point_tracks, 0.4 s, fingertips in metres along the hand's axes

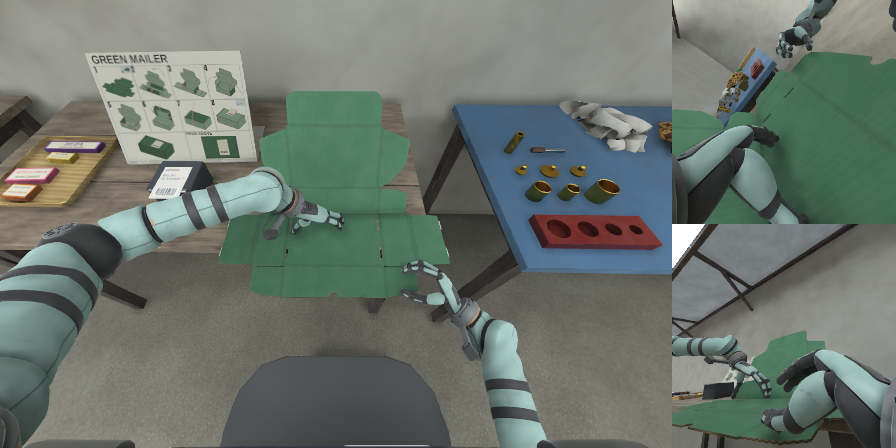R 157 128 544, -94 -6 35, 3 -99 -11, 34, tips 13 16 104, 18 63 106, 3 63 105. L -48 15 643, -2 48 88, -99 12 -9, 81, tips 13 22 97, 17 -100 98, 4 -101 99. Base. Head 0 48. Camera 1340, 0 -56 -83
0: (466.5, 289.0, 0.502)
1: (405.1, 292.4, 0.547)
2: (406.5, 268.8, 0.541)
3 thumb: (0.013, 0.016, 0.104)
4 index: (0.018, 0.063, 0.106)
5 middle: (0.003, 0.063, 0.105)
10: (314.1, 203.7, 0.538)
11: (297.4, 231.1, 0.639)
12: (335.6, 226.6, 0.647)
13 thumb: (0.013, 0.022, 0.097)
14 index: (0.017, -0.100, 0.098)
15 middle: (0.004, -0.101, 0.099)
base: (0.000, 0.000, 0.000)
head: (0.000, 0.837)

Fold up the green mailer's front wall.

0: (453.1, 310.8, 0.492)
1: (391.8, 308.3, 0.543)
2: (393.6, 286.6, 0.528)
3 thumb: (0.012, 0.016, 0.105)
4 index: (0.018, 0.062, 0.105)
10: (314.2, 203.8, 0.564)
11: (299.5, 232.9, 0.662)
12: (336.7, 229.8, 0.665)
